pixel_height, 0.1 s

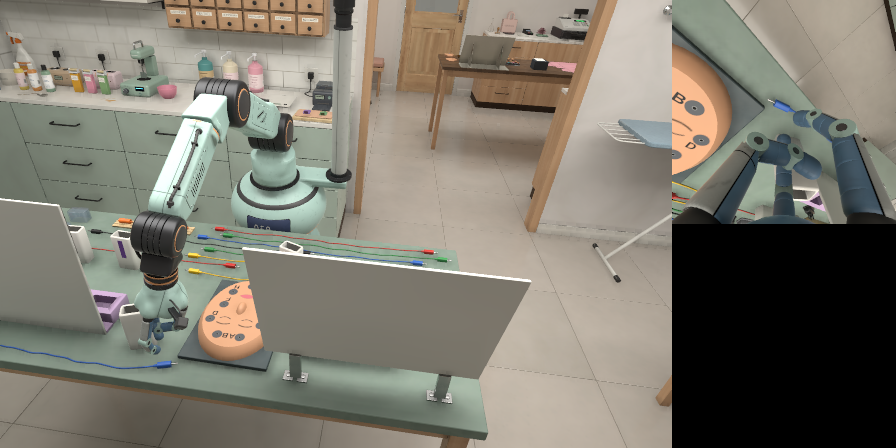R -327 671 588, -13 99 -8, -97 -14 -18, 31, tips 0 29 102, 18 10 147, -18 10 147. Base. Camera 755, 2 54 84, 100 -4 0

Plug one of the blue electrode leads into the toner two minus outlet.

R165347058508501488499t500500500i500500500m500501500 B500500500
